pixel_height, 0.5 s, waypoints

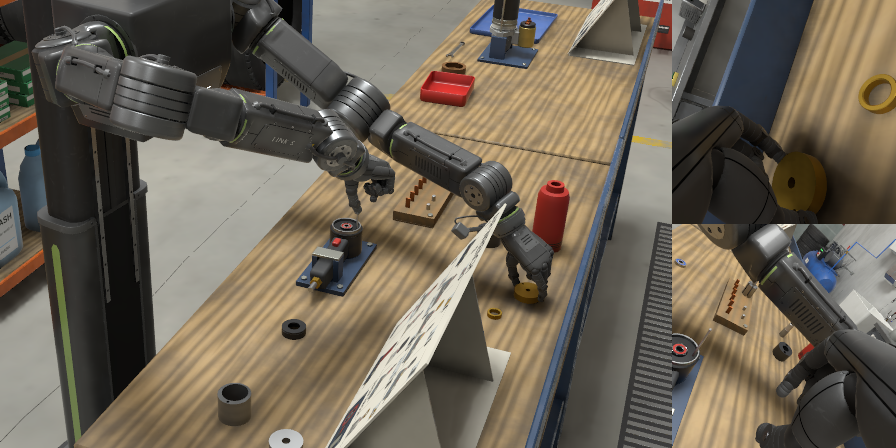R 76 728 1377, 7 98 16, 66 -16 74, 15, tips 13 20 104, 13 59 105, 5 36 62, -8 34 55, -18 33 50. L 371 903 1402, 20 96 17, -64 -1 77, 27, tips 13 -12 104, 13 -67 105, 6 -37 58, -8 -34 52, -17 -33 47. Base. Camera 920, 2 49 87, 100 -4 0

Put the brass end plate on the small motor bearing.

R365201193500500500501t500500500i500500500m500500500r500500499l500500500 L500265050499539509485t501481496i502519496m499500497r500500498l500500498 B500500500
